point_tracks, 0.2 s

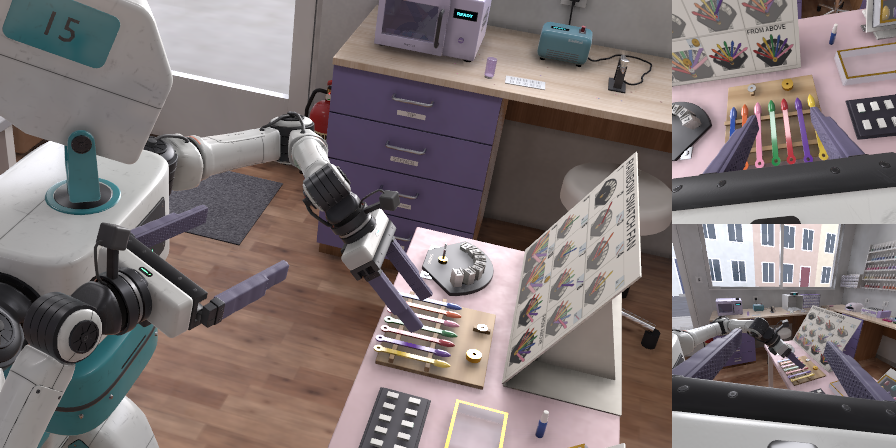R -123 25 1088, 61 -31 73, 76 49 -42, 128. L 137 139 1462, 59 76 27, -26 50 -83, 81. Base. Camera 963, 9 -84 -53
0: (163.5, 277.7, 1.000)
1: (194.4, 213.7, 1.119)
2: (279.9, 273.7, 1.057)
10: (375.9, 252.2, 1.429)
11: (411.7, 324.4, 1.420)
12: (422.6, 289.4, 1.504)
base: (0.000, 0.000, 0.000)

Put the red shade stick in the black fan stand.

0: (163.5, 277.6, 1.000)
1: (194.4, 213.6, 1.119)
2: (279.9, 273.6, 1.057)
10: (373.8, 264.3, 1.440)
11: (412.0, 329.9, 1.443)
12: (419.4, 305.2, 1.502)
